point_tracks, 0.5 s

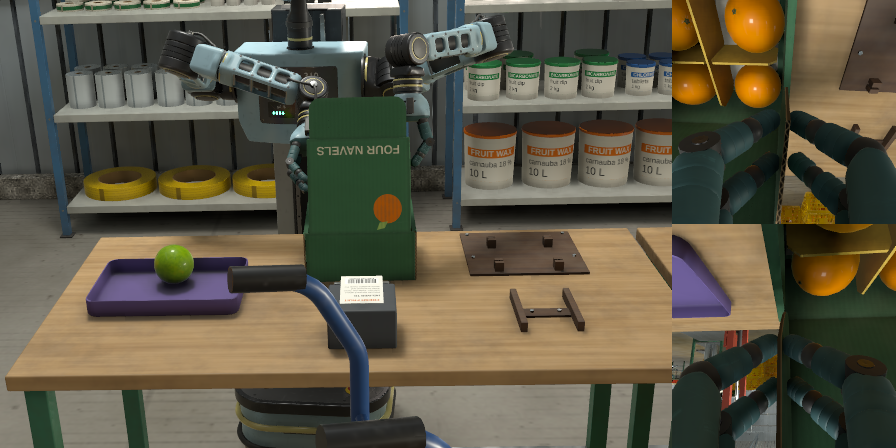R -55 -85 1898, -2 87 -50, 100 -2 -6, 0, tips 19 -10 130, 19 6 129, -19 9 130, -19 -7 129. L 149 -129 1881, 3 100 6, 100 -3 0, 4, tips 18 9 130, 19 -11 131, -19 -10 131, -19 11 131. Base. Camera 792, -3 -93 -36
0: (309.6, 133.2, 1.958)
1: (303.0, 181.3, 1.899)
2: (312.7, 181.1, 1.897)
3: (0.019, -0.010, 0.130)
4: (0.019, 0.006, 0.129)
5: (-0.019, 0.009, 0.130)
6: (-0.019, -0.007, 0.129)
10: (407.2, 99.6, 1.874)
11: (414.5, 159.1, 1.881)
12: (402.8, 159.5, 1.881)
13: (0.018, 0.009, 0.130)
14: (0.019, -0.011, 0.131)
15: (-0.019, -0.010, 0.131)
16: (-0.019, 0.011, 0.131)
base: (0.000, 0.000, 0.000)

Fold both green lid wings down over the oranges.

0: (317.7, 154.8, 2.012)
1: (307.6, 192.1, 1.928)
2: (317.1, 191.6, 1.925)
3: (0.019, -0.003, 0.127)
4: (0.019, -0.002, 0.125)
5: (-0.019, 0.000, 0.125)
6: (-0.019, 0.003, 0.125)
10: (402.9, 114.9, 1.946)
11: (410.5, 170.1, 1.921)
12: (399.5, 170.0, 1.918)
13: (0.019, 0.008, 0.131)
15: (-0.019, -0.008, 0.131)
